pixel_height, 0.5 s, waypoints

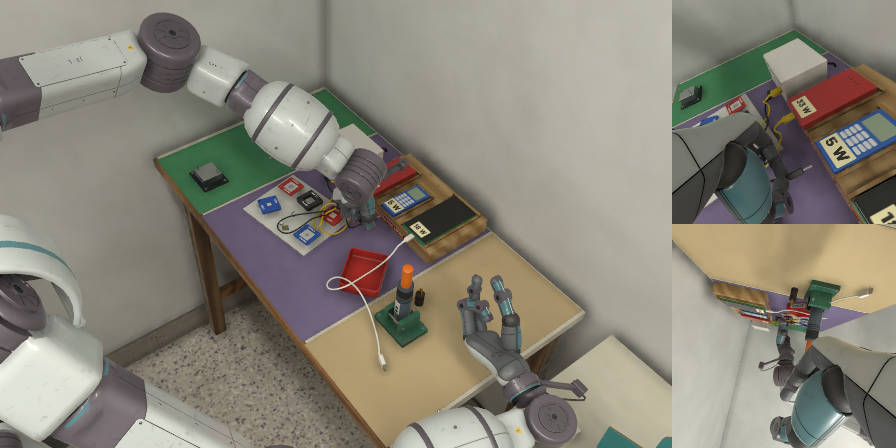R 274 981 756, -11 -69 71, -58 63 52, 12, tips 21 35 153, 23 81 155, 9 55 93. L 75 1196 1094, 29 95 -12, 54 -26 -80, 0, tips 24 -50 134, 28 -68 136, 9 -54 87. Base. Camera 1234, 1 74 68, 100 -1 0

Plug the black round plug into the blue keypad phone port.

R486285253500500500501t500500500i500501500m500500500 L367223039500499500500t500495497i501504498m500500499 B500500500
